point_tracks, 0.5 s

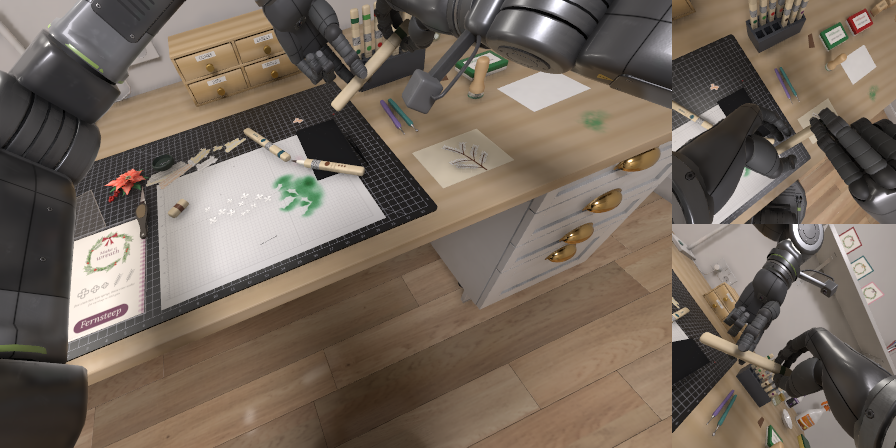R 85 -253 414, 2 -13 99, -65 -75 -9, 11, tips 15 33 124, 24 58 126, 6 60 125, -10 43 56, -22 42 51. L 32 -208 432, 68 73 8, -8 19 -98, 30, tips 15 -24 124, 24 -69 125, 6 -69 126, -10 -40 66, -22 -39 60. Camera 388, -14 -60 -79
0: (421.5, -27.6, 0.295)
1: (406.1, 41.7, 0.415)
2: (391.3, 22.9, 0.412)
3: (0.015, 0.033, 0.124)
4: (0.024, 0.058, 0.126)
5: (0.006, 0.060, 0.125)
6: (-0.010, 0.043, 0.056)
7: (-0.022, 0.042, 0.051)
10: (298.3, 4.3, 0.421)
11: (357.9, 67.2, 0.407)
12: (358.3, 77.4, 0.456)
13: (0.015, -0.024, 0.124)
14: (0.024, -0.069, 0.125)
15: (0.006, -0.069, 0.126)
16: (-0.010, -0.040, 0.066)
17: (-0.022, -0.039, 0.060)

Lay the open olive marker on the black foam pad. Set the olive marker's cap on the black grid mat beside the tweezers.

0: (421.6, -27.6, 0.295)
1: (403.6, 38.4, 0.414)
2: (394.0, 26.2, 0.413)
3: (0.017, 0.054, 0.117)
4: (0.021, 0.048, 0.122)
5: (0.006, 0.050, 0.120)
6: (-0.011, 0.043, 0.056)
10: (298.4, 4.4, 0.422)
11: (358.0, 69.1, 0.415)
12: (358.3, 76.1, 0.448)
13: (0.015, -0.032, 0.124)
14: (0.024, -0.061, 0.125)
15: (0.006, -0.059, 0.126)
17: (-0.021, -0.039, 0.060)
